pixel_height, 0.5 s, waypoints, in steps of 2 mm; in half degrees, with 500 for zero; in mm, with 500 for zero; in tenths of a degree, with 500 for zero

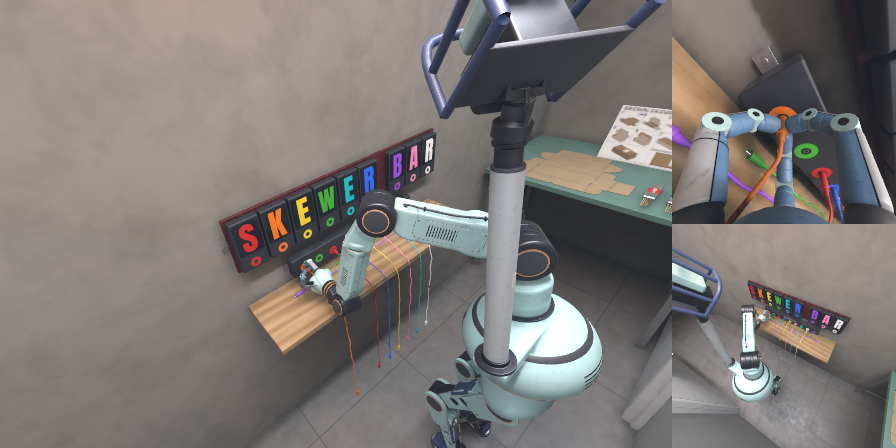R -197 795 891, -60 5 80, 68 -50 54, 6, tips 0 -13 131, 9 5 132, -9 6 132. Base. Camera 1661, -6 56 83, 99 10 0

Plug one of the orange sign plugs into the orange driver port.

R305267433500500500513t500522480i472484465m529483465 B500500500
